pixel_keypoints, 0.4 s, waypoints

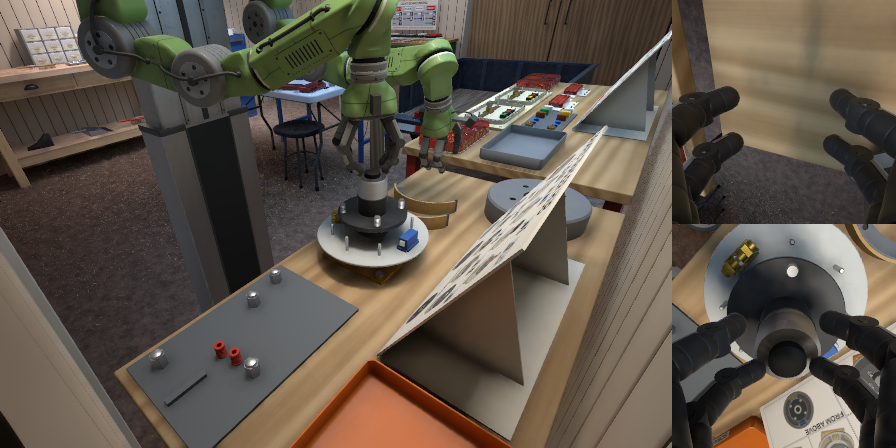R 62 -111 673, 5 85 52, 98 -14 13, 48, tips 18 -32 147, 18 32 146, -18 26 146, -18 -22 144. L 275 -172 933, 27 65 71, -59 69 -41, 60, tips 19 38 146, 18 -38 146, -18 -38 146, -18 38 147. Base. Camera 450, -5 -85 -53

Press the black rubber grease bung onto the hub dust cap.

R531310499515412500548407499t500501500i500500500m500504500r500491502 L601340500596415498612385502t500499500i500499500m500500500r500500500 B500500500
